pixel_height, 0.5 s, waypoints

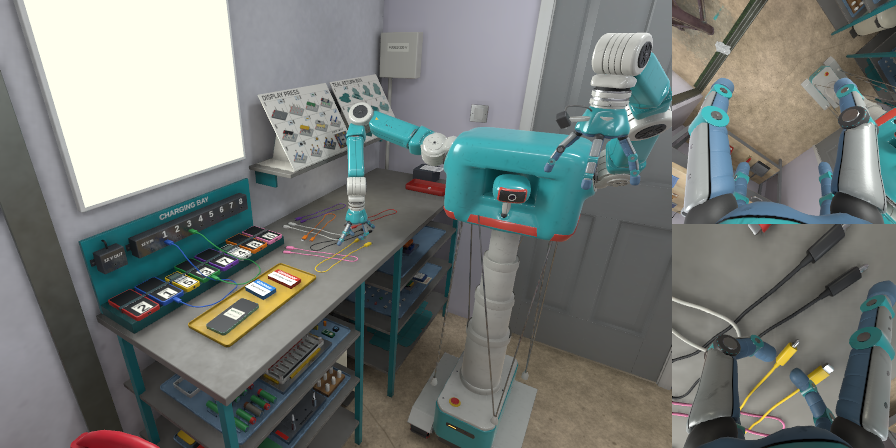R 69 724 1423, 1 100 3, 69 1 -72, 25, tips 0 -20 111, 96 0 109, 0 18 111, -95 0 110. L 490 254 762, -1 100 0, -83 -1 55, 126, tips 0 73 123, 73 0 123, 0 -73 123, -73 0 123. Base. Camera 741, -1 42 91, 100 2 0

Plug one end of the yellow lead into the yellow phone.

R356241000499500499498t500502500i500500499m500500500r497500497 L589172487m500500500 B500500500
